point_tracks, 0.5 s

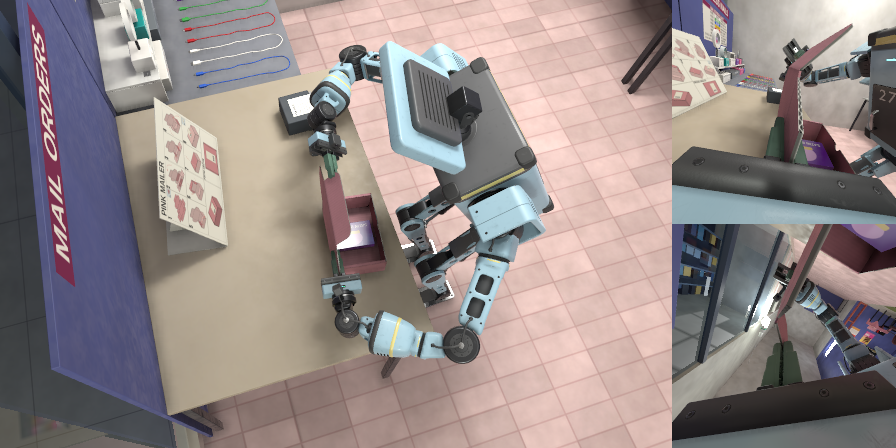R -9 -146 1633, 17 89 -42, 75 16 64, 2. L -1 91 1637, -17 -90 41, 99 -14 10, 3. Base. Camera 1682, 3 -42 -91
0: (325.3, 138.9, 1.684)
1: (329.0, 172.2, 1.626)
2: (334.6, 173.8, 1.640)
10: (341.7, 292.8, 1.588)
11: (338.4, 253.4, 1.638)
12: (330.8, 254.5, 1.636)
base: (0.000, 0.000, 0.000)

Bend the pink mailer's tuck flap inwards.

0: (329.2, 143.6, 1.709)
1: (335.7, 175.7, 1.650)
2: (336.3, 178.9, 1.668)
10: (341.4, 292.8, 1.588)
11: (337.8, 253.4, 1.638)
12: (331.0, 254.4, 1.636)
